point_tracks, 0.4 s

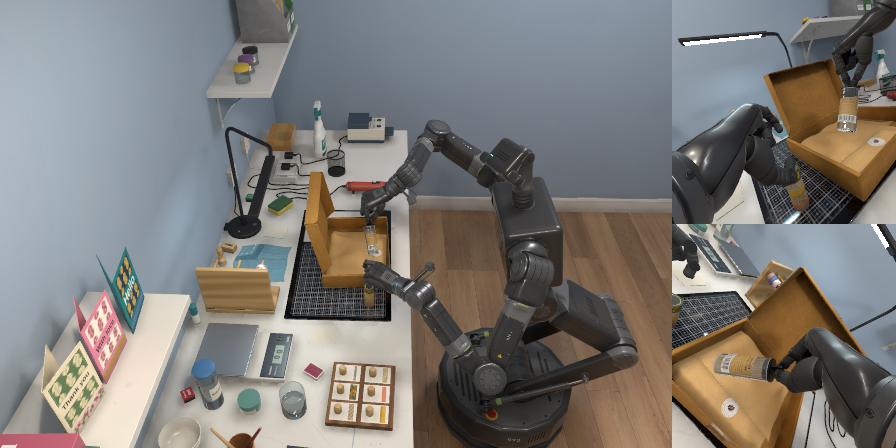R 114 -13 1993, -19 72 67, -95 3 -31, 0, tips 16 39 124, 17 50 125, 6 45 64, -10 43 57, -22 42 52. L 123 165 1851, -30 16 94, 75 65 13, 28, tips 16 -18 112, 15 -78 115, 6 -43 74, -10 -40 66, -21 -39 59. Base. Camera 1436, -5 -78 -63
0: (375.4, 193.8, 1.912)
1: (369.9, 219.3, 1.996)
2: (364.6, 219.5, 1.989)
3: (0.016, 0.039, 0.124)
4: (0.017, 0.050, 0.125)
5: (0.006, 0.045, 0.064)
6: (-0.010, 0.043, 0.057)
7: (-0.022, 0.042, 0.052)
10: (386.6, 270.2, 1.739)
11: (377.8, 278.0, 1.854)
12: (367.0, 268.7, 1.848)
13: (0.016, -0.018, 0.112)
14: (0.015, -0.078, 0.115)
15: (0.006, -0.043, 0.074)
16: (-0.010, -0.040, 0.066)
17: (-0.021, -0.039, 0.059)
base: (0.000, 0.000, 0.000)

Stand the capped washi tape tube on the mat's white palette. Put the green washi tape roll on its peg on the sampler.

0: (382.3, 195.4, 1.916)
1: (369.1, 213.8, 2.012)
2: (364.6, 214.6, 2.001)
3: (0.017, 0.048, 0.121)
4: (0.017, 0.046, 0.124)
10: (384.1, 259.2, 1.752)
11: (374.5, 279.1, 1.848)
12: (365.6, 270.4, 1.853)
13: (0.016, -0.016, 0.106)
14: (0.016, -0.077, 0.107)
15: (0.006, -0.044, 0.074)
17: (-0.021, -0.039, 0.060)
